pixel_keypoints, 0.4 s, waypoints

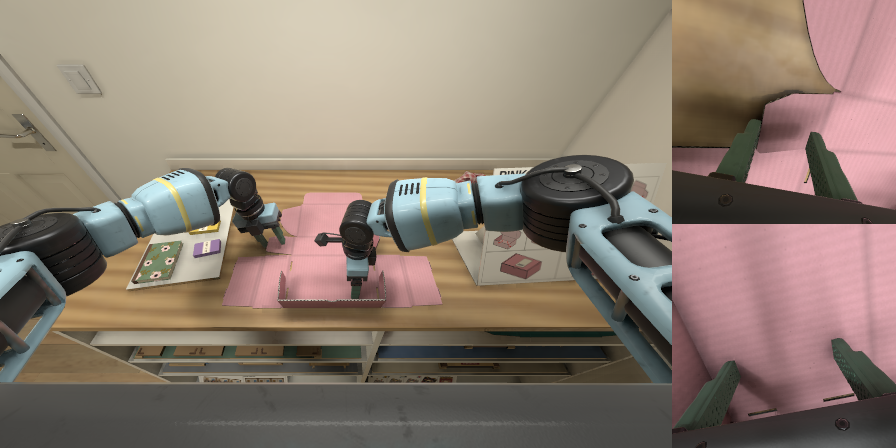R 49 142 633, 1 70 72, 1 -72 70, 90. L -184 50 696, 24 68 69, 97 -16 -17, 45. Base. Head 0 46. Camera 568, 0 -70 -72

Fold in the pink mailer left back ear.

R520542515518611514516557512 L424466463456509461438516466 B500500500
